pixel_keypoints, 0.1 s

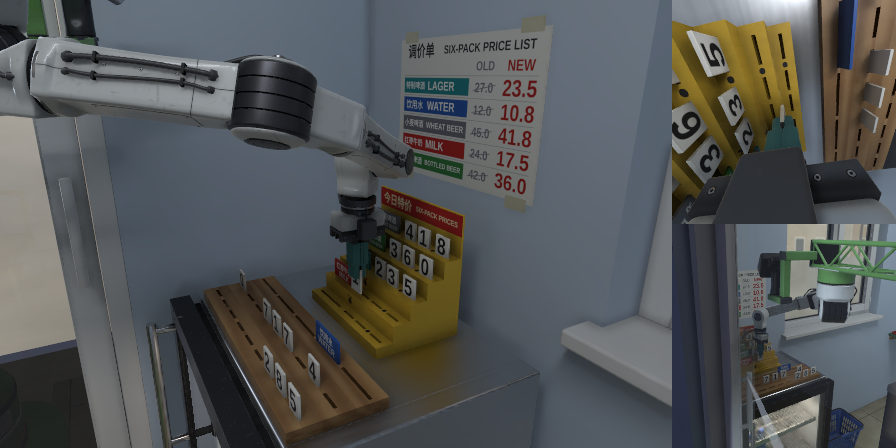R 41 91 950, 0 95 30, -89 14 -43, 4. Base. Camera 492, -1 -95 -30

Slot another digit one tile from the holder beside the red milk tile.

R527484513531568511523570514 B500500500
